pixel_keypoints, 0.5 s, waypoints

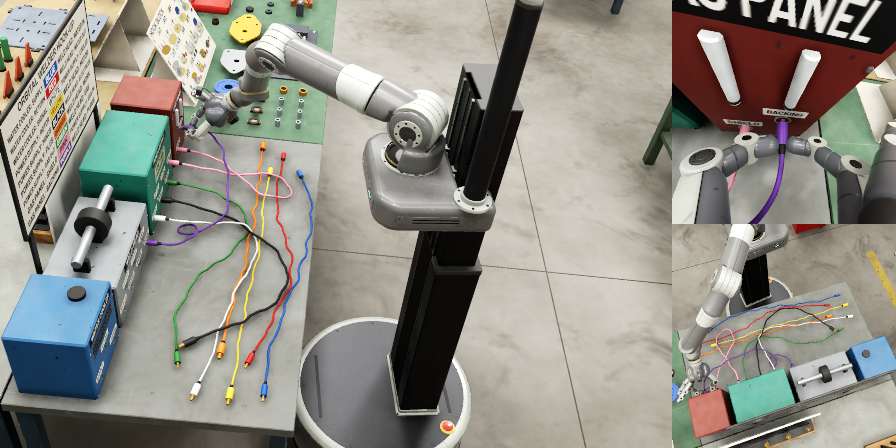R -458 -304 2356, -78 36 52, 7 -77 64, 8, tips 0 -18 157, 30 126 156, 0 12 160, -30 126 155. Base. Camera 1490, 9 -73 -67

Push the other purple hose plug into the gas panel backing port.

R382329499356361499358349502t500497500i500500500m500503500 B500500501
